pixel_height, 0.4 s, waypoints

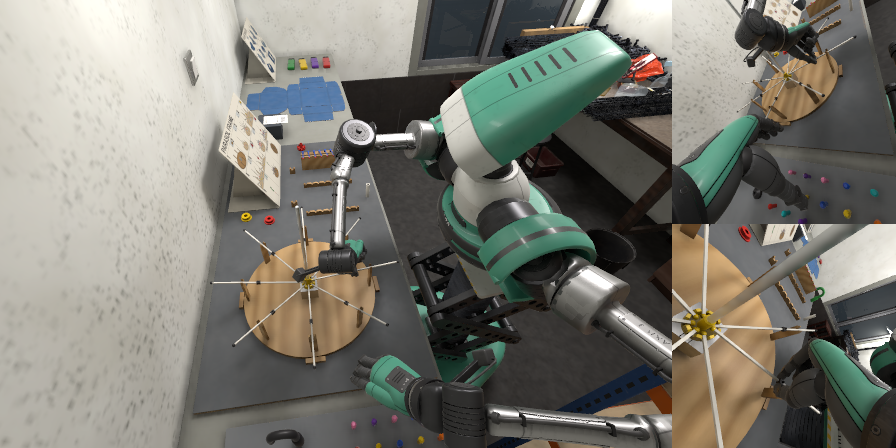R 36 721 506, 37 93 4, -11 0 99, 0, tips 15 36 125, 16 55 126, 6 44 73, -10 40 65, -21 39 59. L 91 650 181, 0 100 -1, 68 -1 -73, 96, tips 15 12 123, 21 -106 124, 4 -106 125, -12 -107 122, -28 -104 102. Base. Camera 826, -1 73 69, 100 2 0

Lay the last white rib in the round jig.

R354267112t501509497i502490497m501500495r500500495l501500496 L390388177500499501500 B500500500
